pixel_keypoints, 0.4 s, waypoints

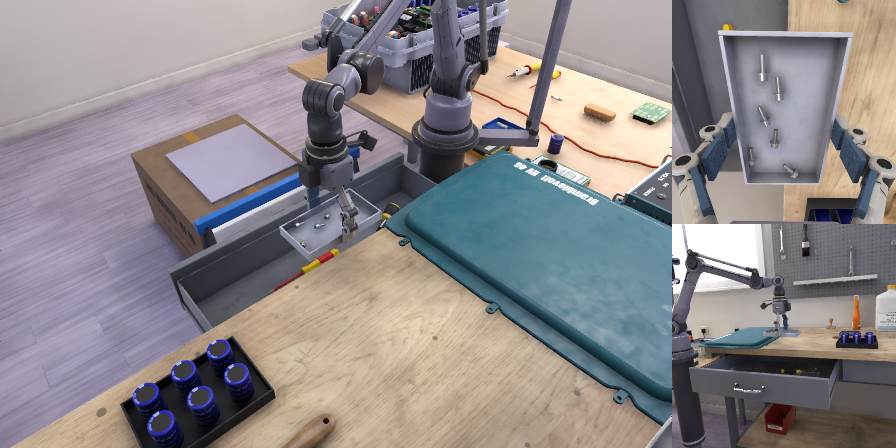R -9 -5 863, 4 75 66, 61 50 -61, 89. Camera 803, -4 -75 -66

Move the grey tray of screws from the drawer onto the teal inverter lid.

R586403483559467483601511486
